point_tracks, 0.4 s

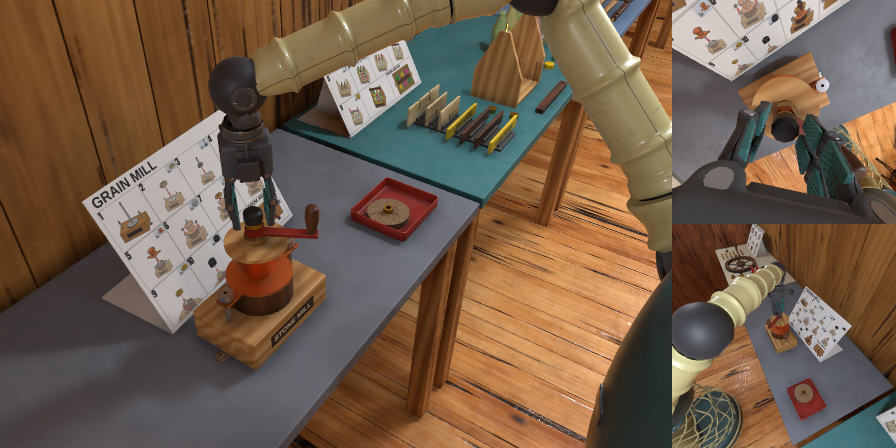R -143 -22 1029, 0 77 63, 98 -13 17, 44. Base. Camera 903, 0 -77 -63
0: (244.5, 150.4, 0.953)
1: (232.0, 212.8, 1.024)
2: (269.7, 207.9, 1.035)
base: (0.000, 0.000, 0.000)

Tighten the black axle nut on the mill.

0: (244.7, 150.4, 0.955)
1: (241.0, 221.0, 1.008)
2: (261.1, 200.2, 1.053)
base: (0.000, 0.000, -0.001)
